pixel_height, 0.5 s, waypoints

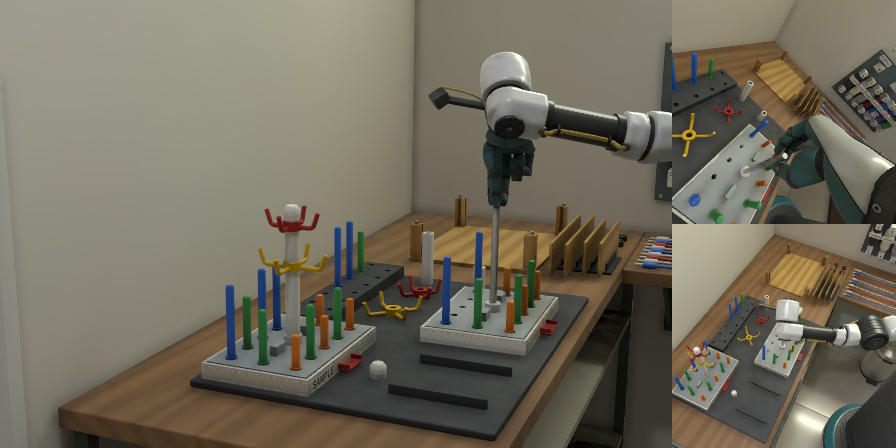R 262 311 1575, 0 100 0, 24 0 97, 8, tips 15 35 124, 24 59 125, 6 58 126, -10 43 56, -22 42 51. Base. Camera 541, 0 22 98, 100 0 0

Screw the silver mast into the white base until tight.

R497198229500489500507t500497500i499503500m500504500r500498508l501497508 B500500500
